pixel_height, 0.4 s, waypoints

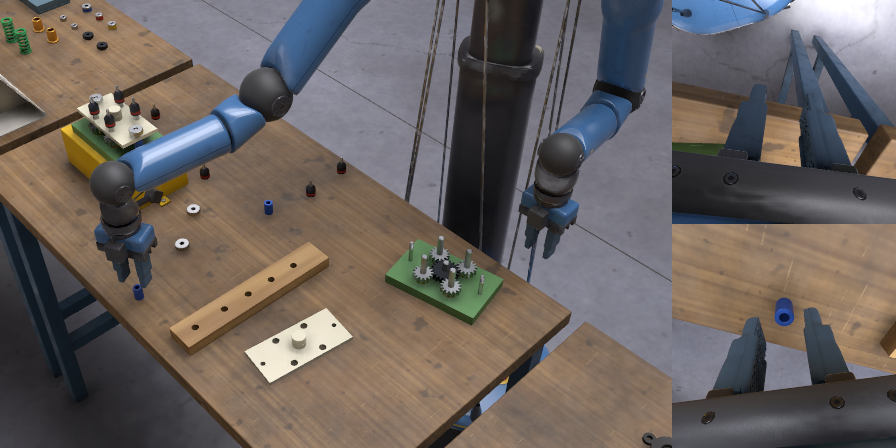R -372 1156 1100, 0 100 0, 95 0 -32, 34. L 391 1158 1181, 0 100 0, 72 0 -70, 30. Base. Camera 1215, 0 68 73, 100 0 0

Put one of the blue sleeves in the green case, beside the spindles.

R136287025 L539244057 B500500500
